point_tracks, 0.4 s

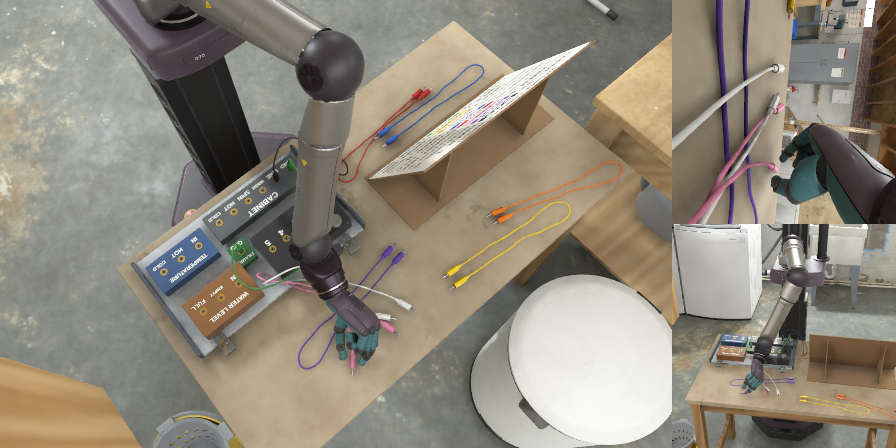R 33 252 1129, -15 94 30, 95 22 -21, 11, tips 15 28 125, 15 65 126, 6 43 74, -10 40 66, -21 39 60. Base. Camera 1149, -5 -38 -92
0: (362.8, 298.2, 1.093)
1: (344.6, 353.0, 1.132)
2: (360.2, 357.3, 1.126)
3: (0.015, 0.028, 0.125)
4: (0.015, 0.065, 0.126)
5: (0.006, 0.043, 0.074)
6: (-0.010, 0.040, 0.066)
7: (-0.021, 0.039, 0.060)
base: (0.000, 0.000, 0.000)

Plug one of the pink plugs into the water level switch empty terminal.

0: (362.6, 299.9, 1.106)
1: (344.9, 354.2, 1.145)
2: (360.3, 358.3, 1.138)
7: (-0.021, 0.039, 0.059)
